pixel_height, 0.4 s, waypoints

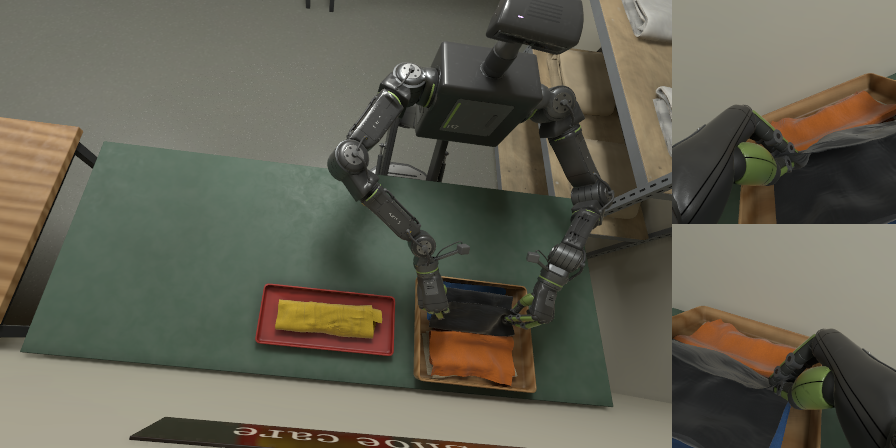R 386 926 77, 46 83 -32, -10 -31 -95, 0, tips 13 43 124, 24 48 125, 7 50 127, -10 43 56, -22 42 51. L 585 924 55, -39 88 -27, 9 33 94, 0, tips 15 -45 124, 25 -49 125, 6 -49 126, -10 -43 56, -22 -42 51. Base. Camera 1005, 8 94 33, 100 -8 0

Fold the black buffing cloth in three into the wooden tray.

R440296061491500501500t507539477i493482491m497478485r500500500l501499501 L505304064491500501500t506463478i492520490m498519487r500500500l501501500 B500500500
